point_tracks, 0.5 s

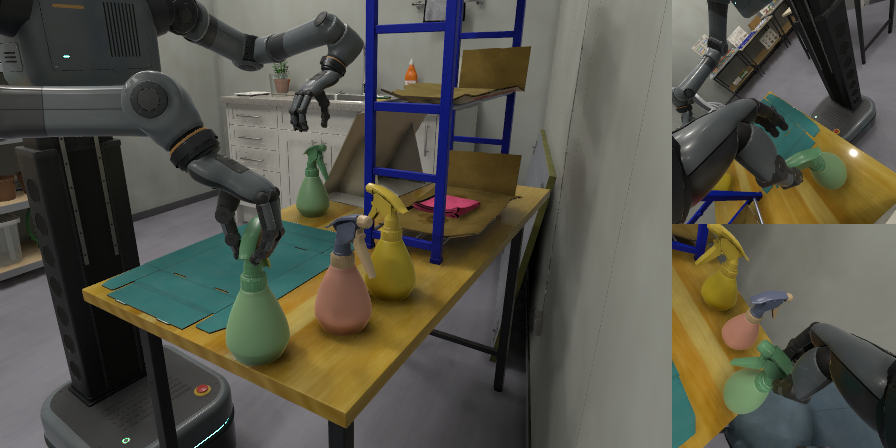R -112 33 642, 2 96 27, 99 2 -17, 14, tips 16 27 123, 25 60 125, 6 55 124, -14 60 121. L -64 -260 1222, 1 94 34, 78 -22 58, 64, tips 17 -6 123, 27 -87 124, 6 -87 125, -16 -88 121. Base. Camera 413, -1 -94 -34
0: (245.8, 159.5, 0.610)
1: (240.6, 247.1, 0.645)
2: (264.5, 247.9, 0.639)
3: (0.016, 0.027, 0.123)
4: (0.025, 0.060, 0.125)
5: (0.006, 0.055, 0.124)
6: (-0.014, 0.060, 0.121)
10: (309.1, 74.2, 1.182)
11: (323.4, 121.3, 1.246)
12: (296.9, 124.3, 1.197)
13: (0.017, -0.006, 0.123)
14: (0.027, -0.087, 0.124)
15: (0.006, -0.087, 0.125)
16: (-0.016, -0.088, 0.121)
base: (0.000, 0.000, 0.000)

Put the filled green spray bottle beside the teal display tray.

0: (245.8, 159.6, 0.610)
1: (231.5, 247.0, 0.647)
2: (273.9, 248.3, 0.637)
3: (0.016, 0.019, 0.124)
4: (0.026, 0.074, 0.125)
5: (0.006, 0.075, 0.125)
6: (-0.015, 0.075, 0.121)
